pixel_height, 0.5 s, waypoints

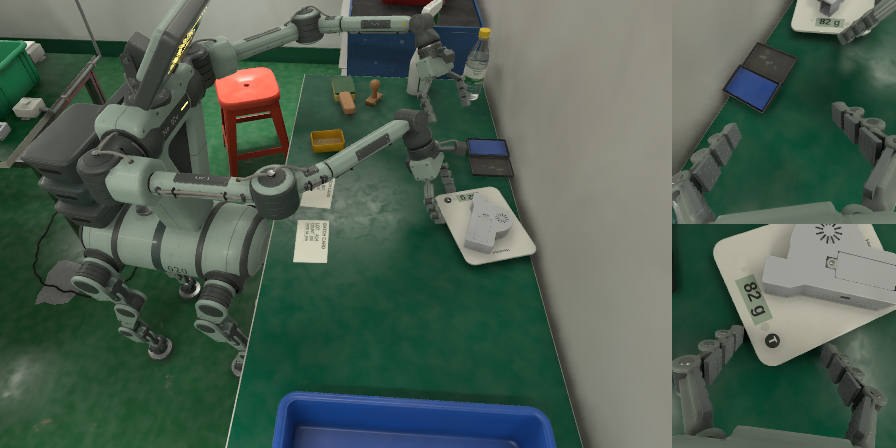R 268 796 764, 44 88 -18, -38 0 -92, 102. L 311 720 1031, 37 78 -50, -81 0 -59, 116. Camera 812, 0 75 66, 100 0 0

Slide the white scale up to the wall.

R457199017494519489499 L449113093500500500500
